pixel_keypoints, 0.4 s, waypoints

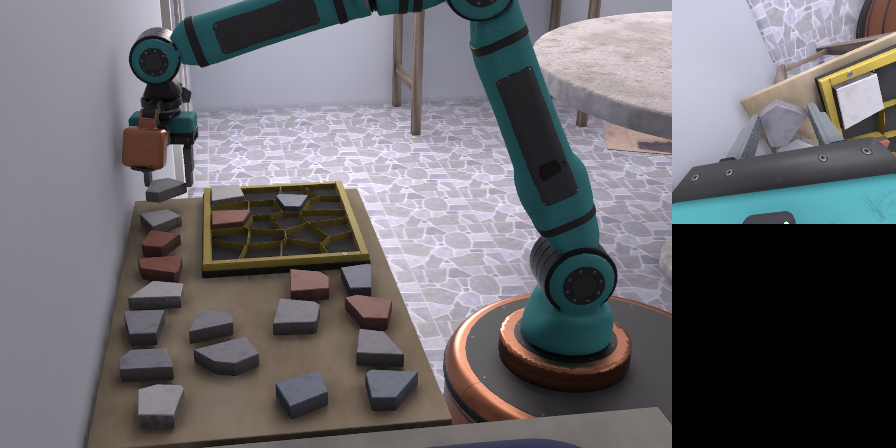R -300 -81 1572, 1 91 41, 100 1 -4, 63. Camera 1423, -1 -91 -41

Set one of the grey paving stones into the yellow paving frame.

R358324466340428459385420475
